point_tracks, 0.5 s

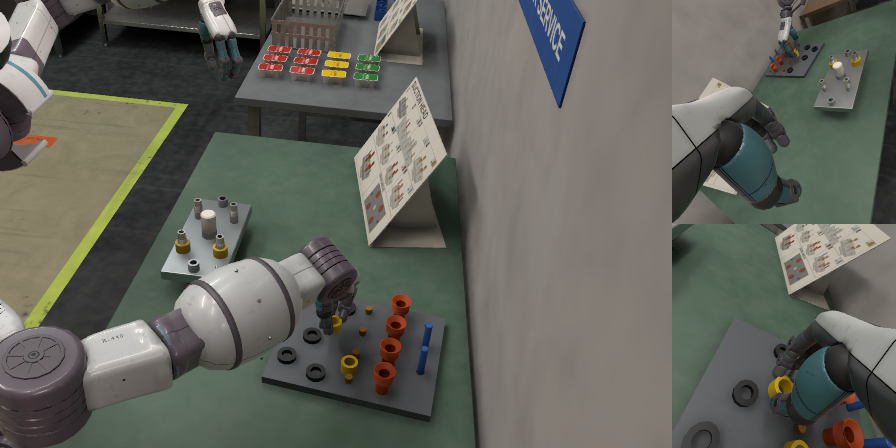R -5 186 1281, -6 81 59, 40 -52 75, 21, tips 22 36 153, 34 76 155, 9 79 154. L -297 -396 1656, -6 80 59, -62 -49 61, 50, tips 21 -23 153, 30 -93 155, 6 -94 154. Base. Camera 981, 6 -80 -59
0: (336.0, 271.4, 1.210)
1: (328.2, 324.6, 1.265)
2: (336.5, 311.5, 1.296)
3: (0.022, 0.036, 0.153)
4: (0.034, 0.076, 0.155)
5: (0.009, 0.079, 0.154)
10: (215.8, 20.3, 1.585)
11: (211.2, 62.3, 1.678)
12: (225.2, 71.9, 1.635)
13: (0.021, -0.023, 0.153)
14: (0.030, -0.093, 0.155)
15: (0.006, -0.094, 0.154)
base: (0.000, 0.000, 0.000)

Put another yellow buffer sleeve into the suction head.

0: (303.1, 225.8, 1.257)
1: (296.9, 276.1, 1.320)
2: (306.0, 270.4, 1.336)
3: (0.023, 0.053, 0.149)
4: (0.033, 0.068, 0.152)
5: (0.009, 0.070, 0.151)
10: (215.8, 20.4, 1.586)
11: (211.2, 62.4, 1.678)
12: (225.2, 71.9, 1.635)
